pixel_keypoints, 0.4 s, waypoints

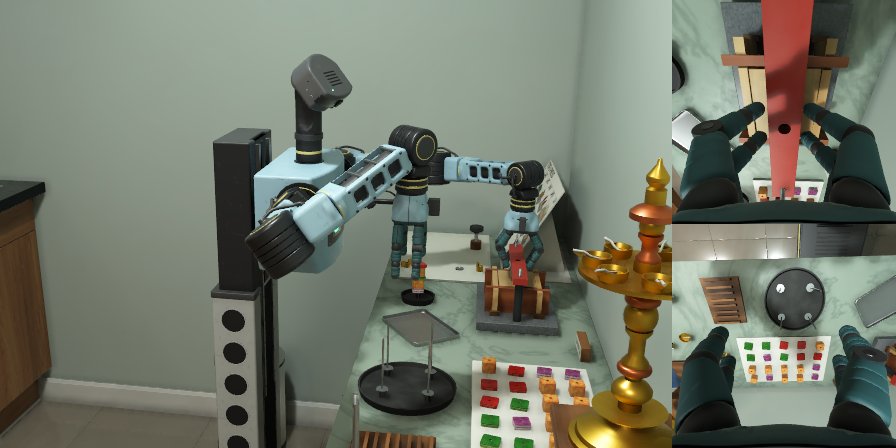R 138 69 1440, 0 96 29, 19 -28 94, 112, tips 19 -66 131, 19 66 131, -19 66 131, -19 -66 131. L 452 93 1905, -2 96 28, 99 6 -16, 39, tips 18 28 130, 19 -28 131, -19 -28 130, -19 28 131. Base. Camera 776, 0 -96 -29

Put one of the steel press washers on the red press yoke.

R574461500r500500500 L684456492695527492667525493t500501501i500500500m500499501r500500500 B500500500
